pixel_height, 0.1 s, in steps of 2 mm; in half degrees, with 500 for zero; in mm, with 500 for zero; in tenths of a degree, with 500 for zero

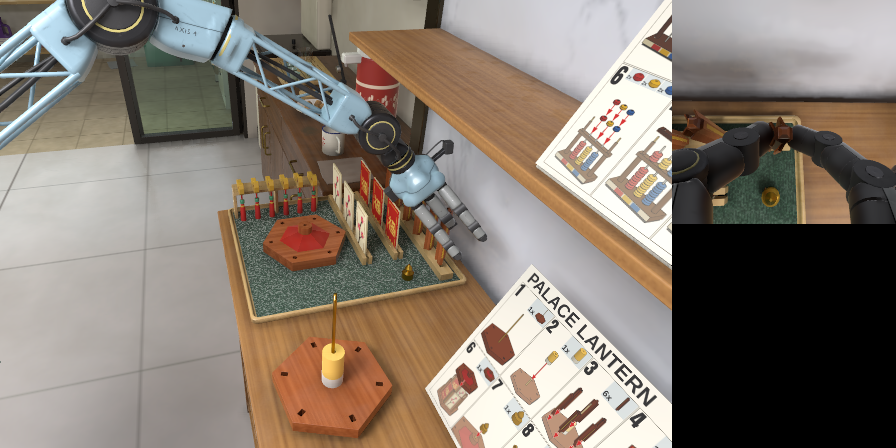R 257 582 885, 62 77 10, 23 -5 -97, 8, tips 0 -19 174, 30 113 166, 0 12 175, -30 110 169. Base. Camera 1533, 2 57 82, 100 -3 0

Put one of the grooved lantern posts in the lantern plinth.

R436222481501501496492t500523489i500492505m500467481r500500501 B500500500
